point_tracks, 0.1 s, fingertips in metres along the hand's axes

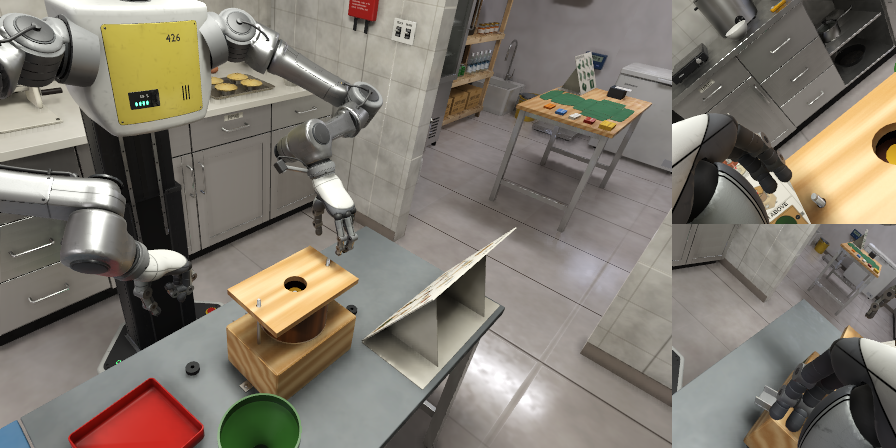R -322 146 811, -10 83 55, 55 -42 73, 35, tips 14 25 134, 26 77 136, 7 76 135, -11 44 71. L -15 36 986, -9 83 55, -67 -46 58, 68, tips 12 -9 134, 25 -93 135, 6 -92 135, -11 -44 71. Base. Camera 865, 10 -83 -56
0: (157.6, 249.6, 0.744)
1: (153.5, 307.8, 0.791)
2: (177.7, 291.8, 0.831)
3 thumb: (0.014, 0.025, 0.134)
4 index: (0.026, 0.077, 0.136)
5 middle: (0.007, 0.076, 0.135)
6 ring: (-0.011, 0.044, 0.071)
10: (333.1, 193.4, 0.920)
11: (316.2, 229.5, 1.012)
12: (341.1, 247.8, 0.961)
13 thumb: (0.012, -0.009, 0.134)
14 index: (0.025, -0.093, 0.135)
15 middle: (0.006, -0.092, 0.135)
16 ring: (-0.011, -0.044, 0.071)
base: (0.000, 0.000, 0.000)

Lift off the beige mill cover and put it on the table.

0: (157.4, 249.6, 0.742)
1: (153.1, 307.8, 0.788)
2: (177.5, 291.7, 0.828)
5 middle: (0.007, 0.077, 0.135)
10: (308.2, 193.3, 0.879)
11: (292.0, 230.8, 0.970)
12: (317.8, 249.7, 0.922)
13 thumb: (0.011, -0.009, 0.134)
14 index: (0.025, -0.092, 0.135)
15 middle: (0.006, -0.093, 0.135)
16 ring: (-0.011, -0.044, 0.072)
